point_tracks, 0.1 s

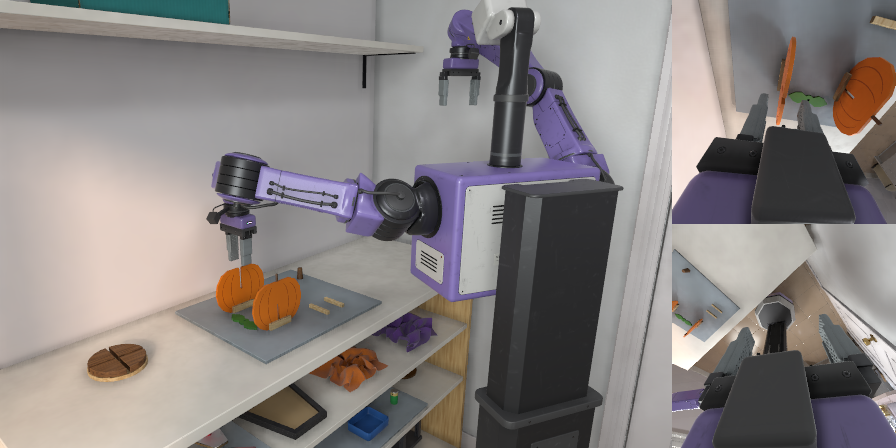R 368 -369 1487, 0 96 27, 94 -9 32, 94. L -258 91 1328, 0 96 27, 75 18 -64, 44. Base. Camera 599, 0 -96 -27
0: (460.1, 58.3, 1.455)
1: (440.9, 100.6, 1.469)
2: (473.5, 100.2, 1.506)
10: (236.5, 213.7, 1.295)
11: (246.4, 259.7, 1.307)
12: (231.5, 254.4, 1.348)
base: (0.000, 0.000, 0.000)

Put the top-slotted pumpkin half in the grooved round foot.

0: (460.1, 58.3, 1.455)
1: (440.8, 100.6, 1.469)
2: (473.5, 100.2, 1.506)
10: (236.5, 214.8, 1.296)
11: (246.4, 260.8, 1.308)
12: (231.5, 255.4, 1.349)
